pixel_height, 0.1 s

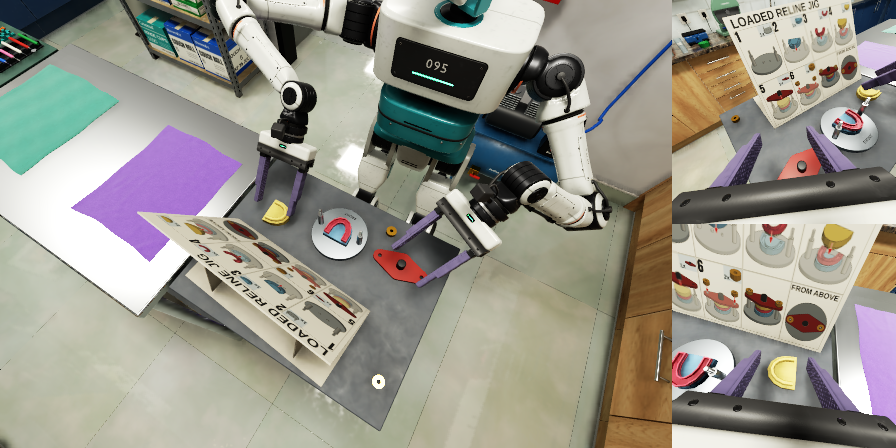R -155 666 394, -29 77 -57, -89 0 45, 84. L 156 614 217, -70 62 -36, -46 0 89, 82. Base. Camera 736, 0 89 45, 100 0 0

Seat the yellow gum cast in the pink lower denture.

R275205054500500500500 L409262122 B500500500
